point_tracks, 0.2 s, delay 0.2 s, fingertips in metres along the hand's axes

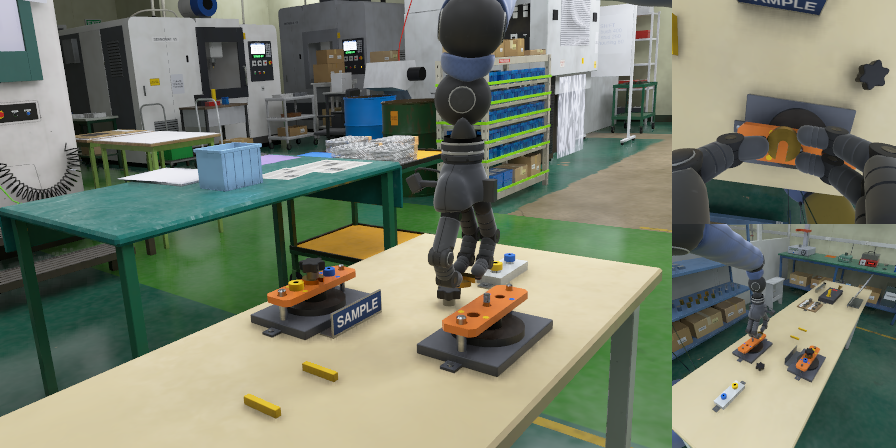R 187 82 910, 5 97 24, 58 -23 78, 27, tips 0 -27 159, 15 22 160, -15 23 160. Base. Camera 417, -6 -97 -25
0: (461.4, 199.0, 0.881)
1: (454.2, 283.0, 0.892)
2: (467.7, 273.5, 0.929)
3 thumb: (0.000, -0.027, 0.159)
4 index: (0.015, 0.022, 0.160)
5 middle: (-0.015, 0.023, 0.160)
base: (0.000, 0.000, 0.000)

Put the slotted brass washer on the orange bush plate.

0: (485.1, 206.6, 0.886)
1: (481.5, 288.6, 0.902)
2: (489.1, 281.7, 0.928)
3 thumb: (0.000, -0.021, 0.156)
4 index: (0.015, 0.019, 0.159)
5 middle: (-0.015, 0.018, 0.158)
